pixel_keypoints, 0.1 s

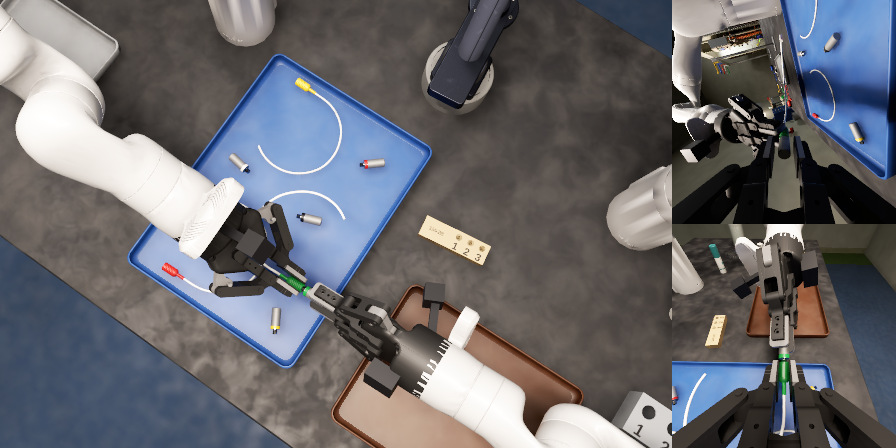R -62 63 812, 65 54 53, -54 83 -18, 11. L -7 98 813, -83 -48 28, -1 51 86, 22. Camera 953, 2 -20 -98

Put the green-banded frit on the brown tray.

R374497500453565499443586501 L578698500493624489493614511
